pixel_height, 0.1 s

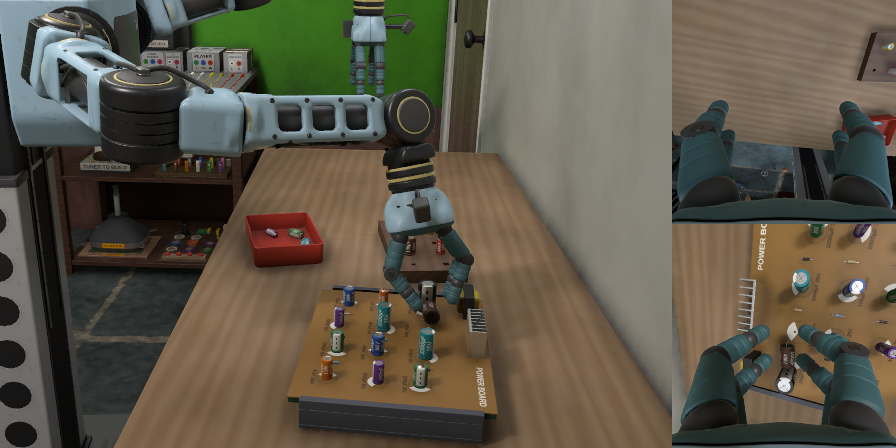R 126 399 835, 20 94 -27, -98 20 -3, 28, tips 19 -22 131, 19 22 131, -19 22 131, -19 -22 131. L 64 247 1475, 0 100 0, 8 0 -100, 112, tips 19 66 131, 19 -66 131, -19 -66 131, -19 66 131. Base. Camera 480, 1 35 94, 100 -2 0

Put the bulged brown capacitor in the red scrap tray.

R431306063500500500500i500500500m500500500r500500500 L365084232 B500500500
